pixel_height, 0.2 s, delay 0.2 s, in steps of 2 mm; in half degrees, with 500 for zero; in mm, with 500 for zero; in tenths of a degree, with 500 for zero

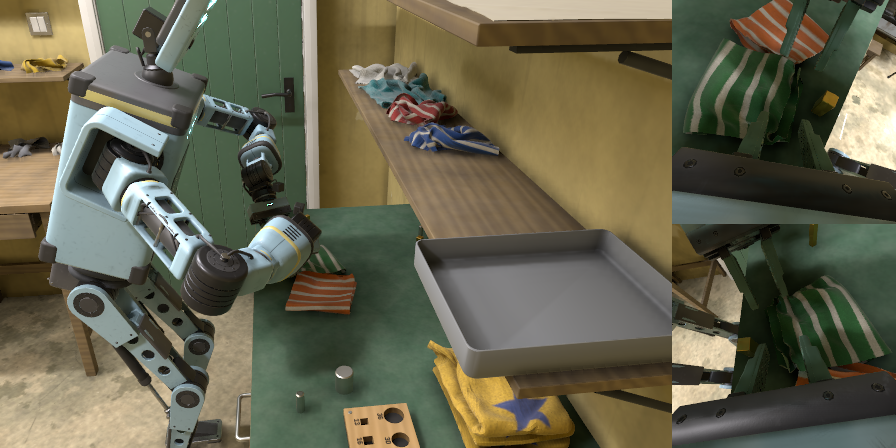R -116 730 1203, -19 70 69, 96 0 26, 38. L -155 746 1294, 33 71 -62, -88 0 -47, 38. Base. Camera 1600, 0 47 88, 100 0 0

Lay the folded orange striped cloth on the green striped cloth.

R293247452497513500500 L278226447503493502500 B500500500
